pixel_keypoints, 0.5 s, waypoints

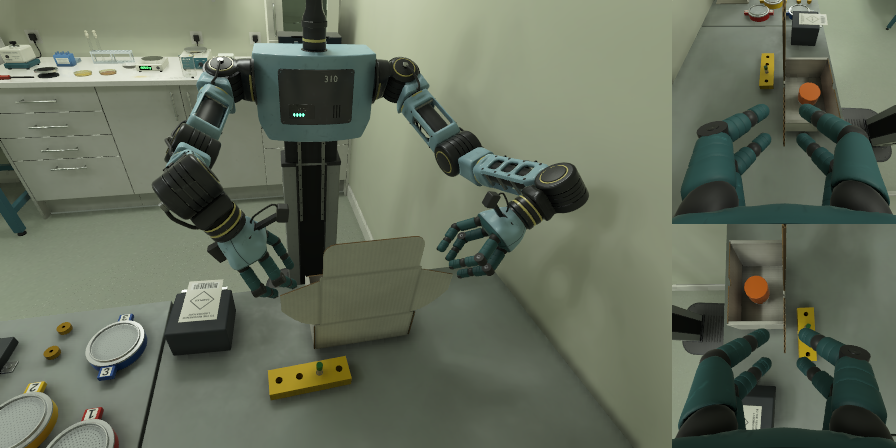R -97 93 594, 46 65 61, 19 60 -78, 29, tips 19 -23 131, 19 23 131, -19 23 131, -19 -23 131. L 227 68 655, -76 59 25, -20 -59 78, 30, tips 19 23 131, 19 -23 131, -19 -23 131, -19 23 131. Base. Camera 1469, 4 -80 -60

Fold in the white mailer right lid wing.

R422545561459586555462619552t500500500i500500500m500500500r500500500 L659531551601570544611593553t500500500i500500500m500500500r500500500 B500500500
